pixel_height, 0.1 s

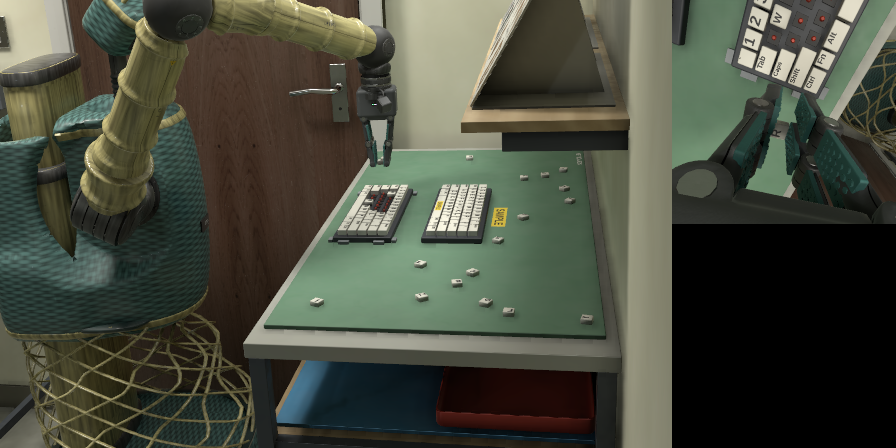R 58 511 1894, 0 100 1, -99 0 13, 16. Base. Camera 600, -2 33 94, 100 7 0

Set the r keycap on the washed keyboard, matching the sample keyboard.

R382163086499504500494 B500500500
